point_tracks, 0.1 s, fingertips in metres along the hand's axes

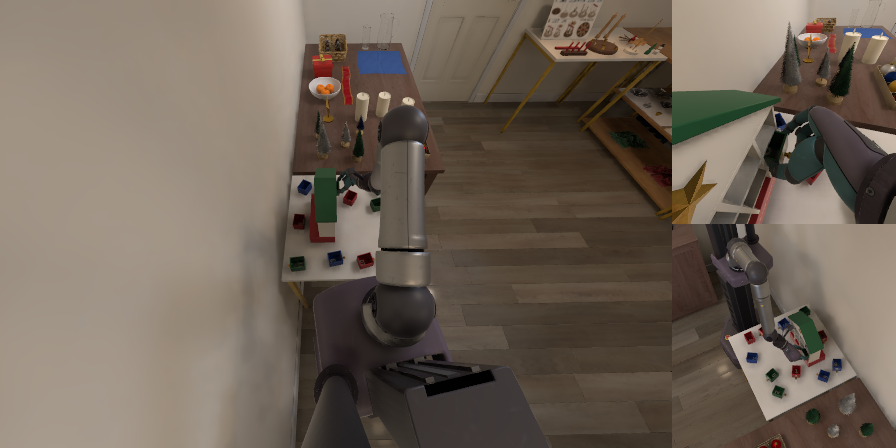R 12 -169 1001, -62 40 67, -2 -86 50, 29, tips 15 16 124, 16 75 125, 6 45 63, -10 42 56, -22 42 51. Base. Camera 934, 0 -50 -87
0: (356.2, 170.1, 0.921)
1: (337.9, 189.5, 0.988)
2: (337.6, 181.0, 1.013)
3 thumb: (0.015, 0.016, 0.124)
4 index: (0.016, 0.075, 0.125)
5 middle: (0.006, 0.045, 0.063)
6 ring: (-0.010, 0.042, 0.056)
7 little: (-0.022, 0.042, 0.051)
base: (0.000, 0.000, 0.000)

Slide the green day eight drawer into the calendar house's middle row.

0: (354.4, 170.2, 0.919)
1: (336.3, 188.3, 0.991)
2: (336.2, 182.4, 1.008)
3 thumb: (0.016, 0.034, 0.121)
4 index: (0.017, 0.058, 0.121)
5 middle: (0.006, 0.045, 0.062)
6 ring: (-0.010, 0.041, 0.057)
7 little: (-0.021, 0.041, 0.051)
